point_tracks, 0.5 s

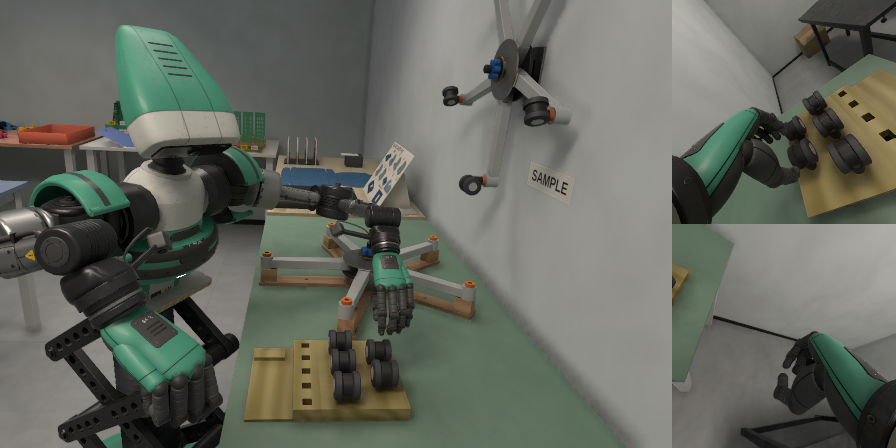R -179 220 528, -6 95 31, 94 16 -31, 2, tips 18 35 107, 18 60 108, 6 44 75, -10 40 66, -21 39 60. L 90 196 933, -5 98 17, -13 -17 98, 54, tips 15 -13 125, 21 -81 126, 4 -81 125, -12 -82 122, -28 -84 109. Base. Camera 590, 6 -95 -31
0: (173.1, 323.5, 0.491)
1: (170.1, 413.8, 0.531)
2: (185.9, 419.3, 0.525)
3: (0.018, 0.035, 0.107)
4: (0.018, 0.060, 0.108)
5: (0.006, 0.044, 0.075)
6: (-0.010, 0.040, 0.066)
7: (-0.021, 0.039, 0.060)
10: (383.7, 262.4, 0.913)
11: (375.8, 313.6, 0.969)
12: (383.9, 327.5, 0.897)
13: (0.015, -0.013, 0.125)
14: (0.021, -0.081, 0.126)
15: (0.004, -0.081, 0.125)
16: (-0.012, -0.082, 0.122)
17: (-0.028, -0.084, 0.109)
base: (0.000, 0.000, 0.000)

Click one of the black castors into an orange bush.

0: (173.1, 323.3, 0.491)
1: (170.2, 413.6, 0.532)
2: (185.9, 419.1, 0.525)
4: (0.018, 0.060, 0.109)
5: (0.006, 0.044, 0.074)
6: (-0.010, 0.040, 0.067)
10: (382.2, 270.7, 0.905)
11: (375.0, 322.2, 0.960)
12: (381.8, 336.7, 0.888)
13: (0.015, -0.012, 0.125)
15: (0.004, -0.082, 0.125)
17: (-0.028, -0.085, 0.109)
